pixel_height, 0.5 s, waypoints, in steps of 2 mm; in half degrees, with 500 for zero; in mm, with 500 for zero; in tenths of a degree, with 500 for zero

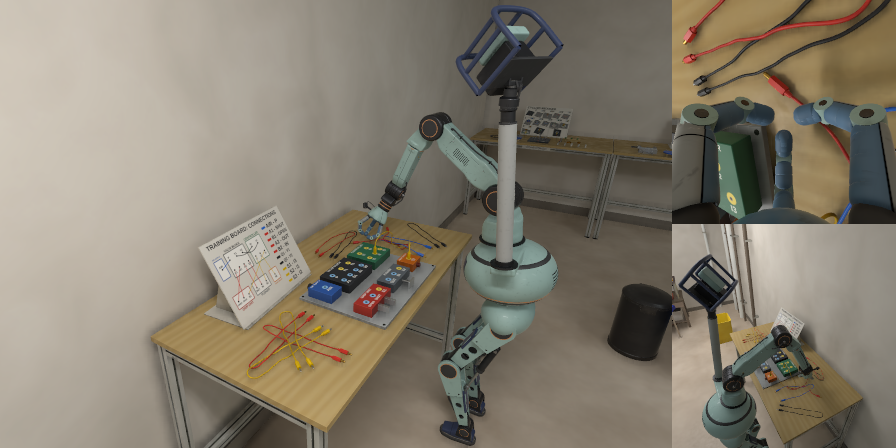R 128 804 1752, -55 82 -16, 79 57 23, 22, tips 0 -19 132, 16 10 133, -16 9 133. Base. Camera 1661, 0 39 92, 100 0 0

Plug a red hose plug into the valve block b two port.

R355240416500499499500t500500500i500500500m500500500 B500500500
